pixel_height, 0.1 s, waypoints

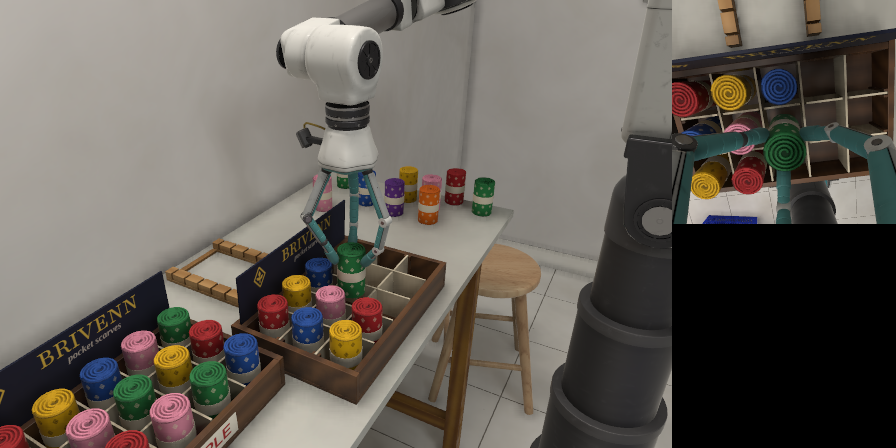R 12 410 694, 1 100 0, 93 0 36, 38, tips 0 -24 198, 22 12 199, -24 13 199. Base. Camera 531, -1 46 89, 100 2 0

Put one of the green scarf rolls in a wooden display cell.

R349264100500499500485t500512497i481490494m519490494 B500500500
